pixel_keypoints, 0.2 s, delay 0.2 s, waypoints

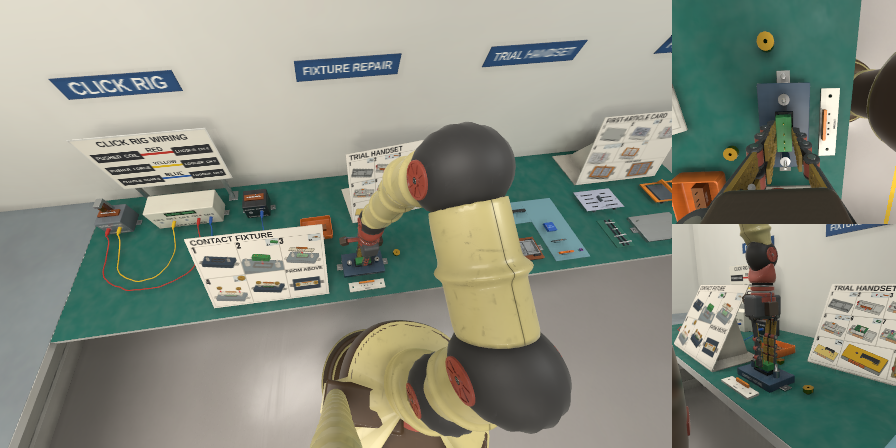R 104 131 939, 0 51 86, 16 85 -50, 23. Base. Camera 939, 0 -50 -87

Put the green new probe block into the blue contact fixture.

R530531508525546504528558510 B500500500
